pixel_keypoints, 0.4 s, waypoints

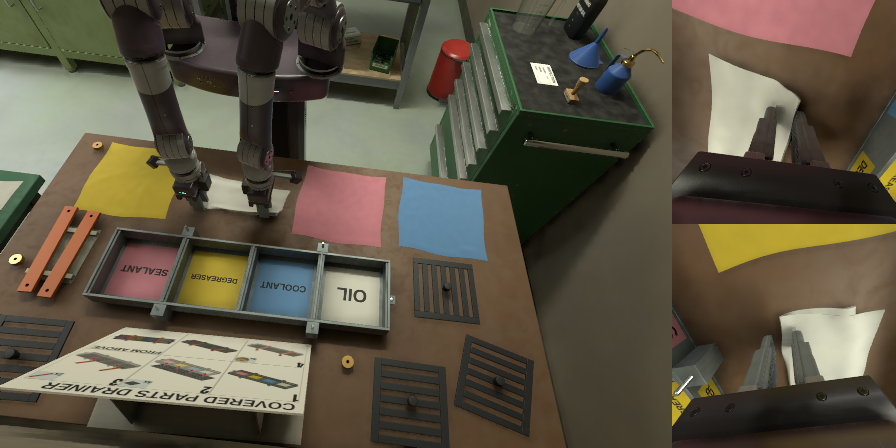R -372 -59 931, -8 53 85, 9 -84 53, 23. L -196 -42 937, -8 53 85, -8 84 -53, 23. Base. Camera 812, 8 -53 -85

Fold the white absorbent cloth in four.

R349433486359487484365464490 L422444486425496485429474490 B500500500
